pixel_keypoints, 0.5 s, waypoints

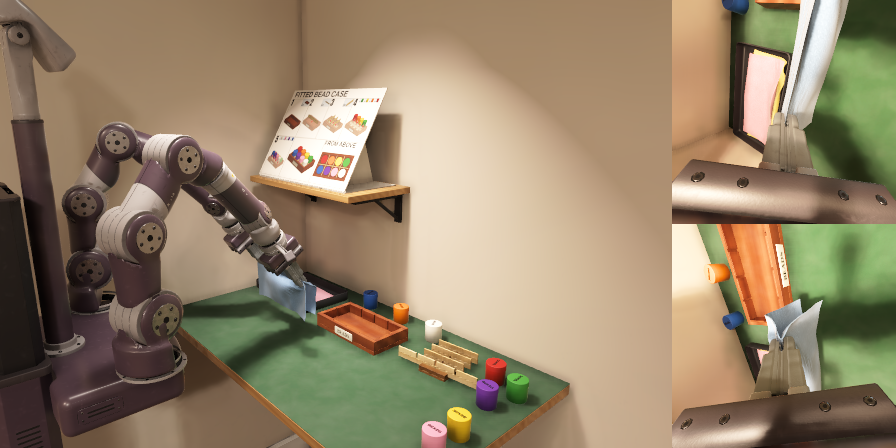R -95 145 1284, 42 72 54, -64 66 -38, 3. L -211 98 1411, 44 71 55, -63 68 -38, 2. Base. Camera 613, 0 -97 -24

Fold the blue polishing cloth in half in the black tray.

R437524570463562568459569571 L402498563425538565427533562 B500500500
